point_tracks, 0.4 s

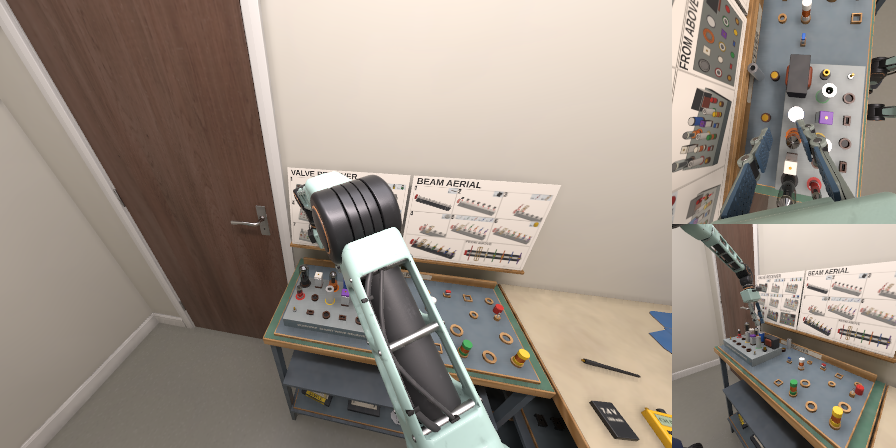R 10 130 780, 30 74 60, 18 57 -80, 44. Base. Camera 714, 0 -84 -55
0: (326.8, 236.1, 0.707)
1: (336.2, 254.3, 0.805)
2: (339.7, 267.3, 0.754)
base: (0.000, 0.000, 0.000)

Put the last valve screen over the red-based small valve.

0: (340.0, 238.9, 0.695)
1: (345.1, 254.0, 0.801)
2: (354.6, 266.0, 0.757)
